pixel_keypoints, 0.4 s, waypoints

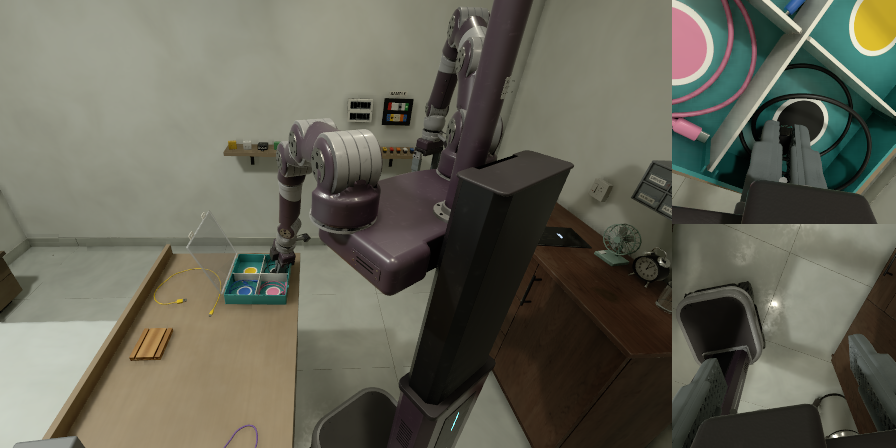R 325 -192 1207, -4 85 52, 81 -28 52, 94. L -205 165 1208, -25 70 67, -44 -70 57, 9. Base. Camera 815, 4 -85 -53

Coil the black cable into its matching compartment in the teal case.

R593372500576425500597416500 L445536499443563500441569503 B500500500
